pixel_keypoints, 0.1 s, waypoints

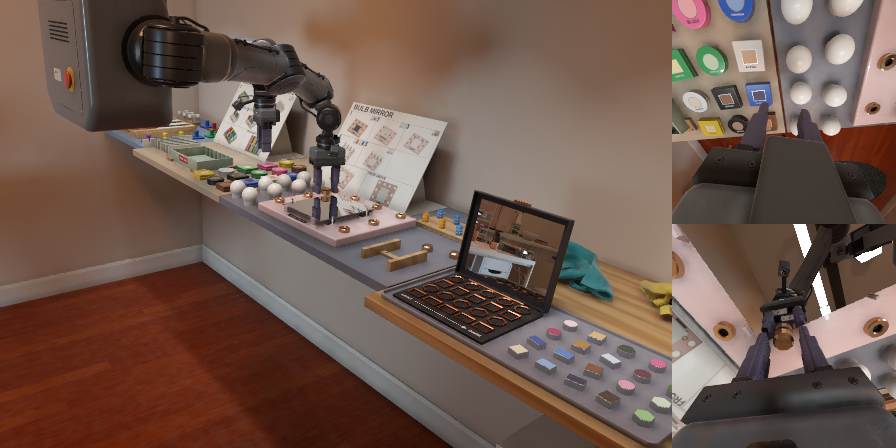R -29 -103 1729, -5 94 33, -92 9 -39, 42. L -225 -242 1855, -4 94 33, 36 33 -87, 42. Base. Camera 543, 5 -94 -33

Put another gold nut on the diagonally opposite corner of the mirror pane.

R493379495501439495481441495 L428326500430386500425380500
